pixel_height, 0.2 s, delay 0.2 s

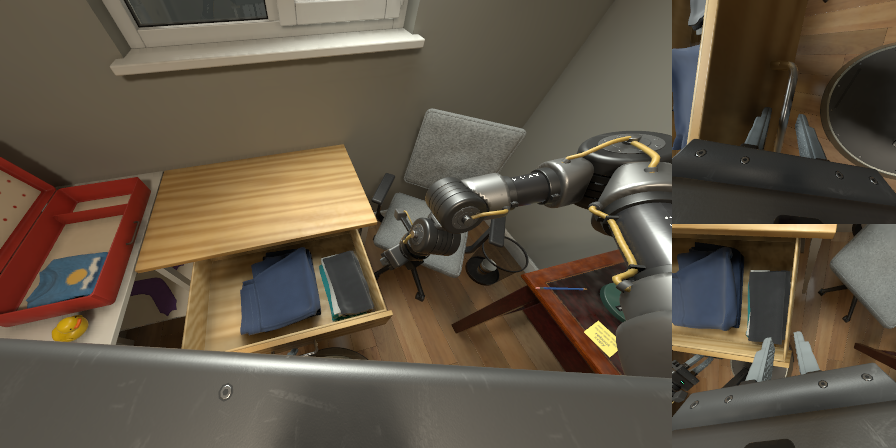R 153 578 294, -21 95 25, 84 5 53, 29. L -130 836 67, 21 77 60, 20 57 -80, 35. Base. Head 3 54. Camera 890, 0 81 58, 100 0 0

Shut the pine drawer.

R388257312 L295357048500500500500 B500500500 E499500
